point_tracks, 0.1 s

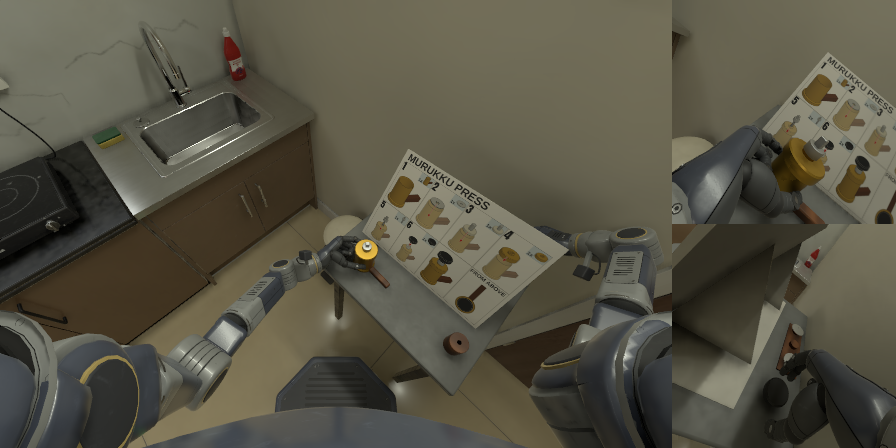R 529 92 763, -1 54 84, -61 -67 42, 64, tips 15 7 124, 24 87 125, 6 86 125, -10 41 66, -22 39 59. L 79 93 791, 95 28 12, -17 83 -53, 34, tips 15 -13 125, 15 -79 125, 6 -45 63, -10 -43 56, -22 -42 51. Base. Head 0 57. Camera 763, 0 -54 -84
0: (549.0, 234.0, 0.662)
1: (534.1, 266.1, 0.745)
2: (507.4, 245.0, 0.780)
3: (0.015, 0.007, 0.124)
4: (0.024, 0.087, 0.125)
5: (0.006, 0.086, 0.125)
6: (-0.010, 0.041, 0.066)
7: (-0.022, 0.039, 0.059)
10: (322.9, 243.5, 0.776)
11: (360.7, 262.7, 0.777)
12: (362.9, 246.3, 0.805)
13: (0.015, -0.013, 0.125)
14: (0.015, -0.079, 0.125)
15: (0.006, -0.045, 0.063)
16: (-0.010, -0.043, 0.056)
17: (-0.022, -0.042, 0.051)
base: (0.000, 0.000, 0.000)
head: (0.001, 1.000)

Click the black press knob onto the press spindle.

0: (539.4, 230.5, 0.686)
1: (526.1, 261.9, 0.770)
2: (500.5, 241.6, 0.805)
7: (-0.021, 0.039, 0.059)
10: (322.9, 243.5, 0.777)
11: (361.1, 260.1, 0.781)
12: (362.6, 248.5, 0.802)
13: (0.018, -0.038, 0.120)
14: (0.018, -0.055, 0.120)
15: (0.006, -0.045, 0.062)
17: (-0.021, -0.041, 0.051)
